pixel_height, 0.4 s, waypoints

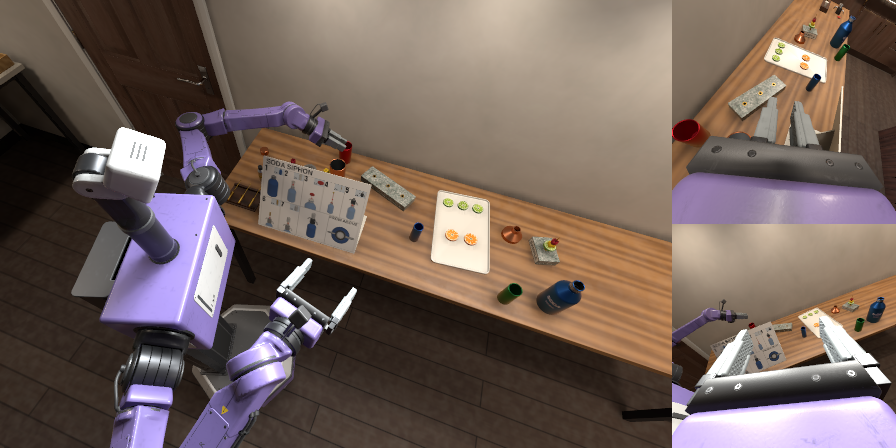R 0 615 252, 53 22 82, 83 6 -55, 94. L 45 897 906, 85 50 -15, -11 -10 -99, 22. Base. Camera 1204, 2 85 53, 100 -3 0

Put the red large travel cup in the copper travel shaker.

R327280588 L338139233503466516500 B500500500
